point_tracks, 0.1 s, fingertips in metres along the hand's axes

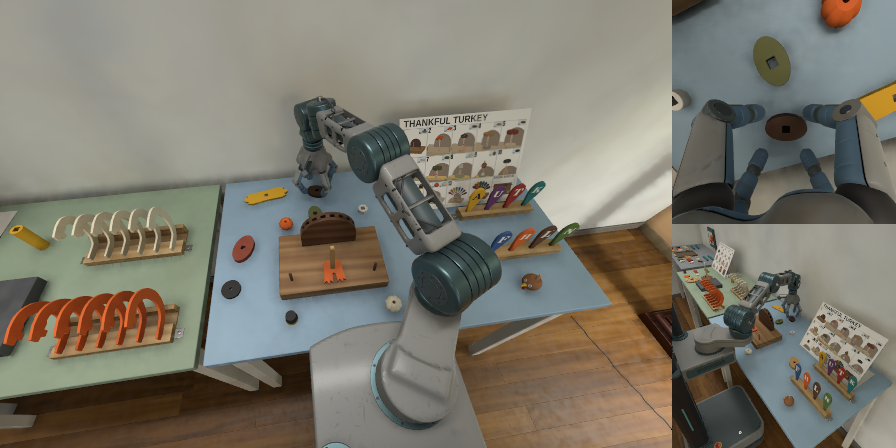R -67 -138 942, 0 59 80, -55 -67 50, 73, tips 0 -46 158, 46 0 157, 0 46 157, -46 0 158. Base. Head -7 54. Camera 742, 0 -59 -81
0: (313.1, 155.2, 0.845)
1: (322.6, 191.3, 0.918)
2: (308.7, 174.9, 0.965)
3 thumb: (0.000, -0.046, 0.158)
4 index: (0.046, 0.000, 0.157)
5 middle: (0.000, 0.046, 0.157)
6 ring: (-0.046, 0.000, 0.158)
base: (0.000, 0.000, 0.000)
head: (-0.131, 0.945)

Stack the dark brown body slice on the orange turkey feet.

0: (313.5, 155.6, 0.860)
1: (322.6, 191.0, 0.934)
2: (309.2, 174.6, 0.981)
4 index: (0.047, 0.000, 0.157)
5 middle: (0.000, 0.047, 0.157)
